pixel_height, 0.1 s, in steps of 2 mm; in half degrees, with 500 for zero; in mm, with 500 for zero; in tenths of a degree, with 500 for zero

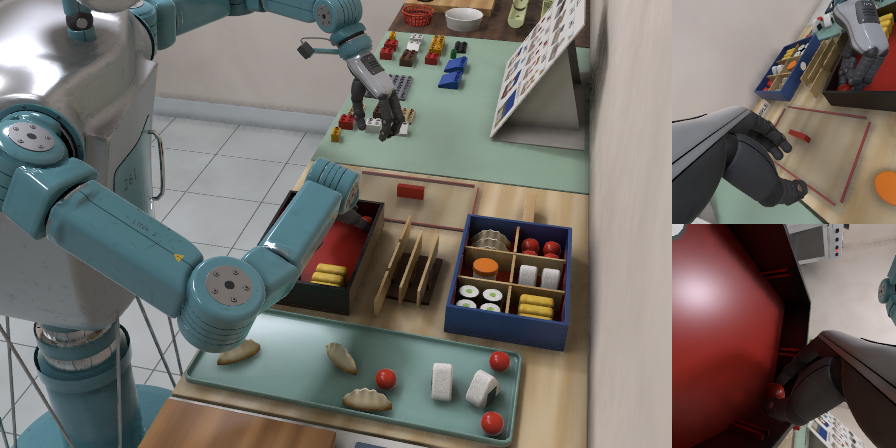R 34 760 1147, 56 76 32, -51 1 86, 12, tips 15 27 124, 15 64 126, 7 44 69. L 65 679 1337, 0 100 0, -72 0 69, 40, tips 15 -20 124, 21 -74 125, 4 -74 125. Base. Camera 1590, 0 55 83, 100 1 0

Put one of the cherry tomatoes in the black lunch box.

R358220415500500500504t500497500i500503500m500500501 L373127456500500500501t500501500i500500500m500501500 B500500500
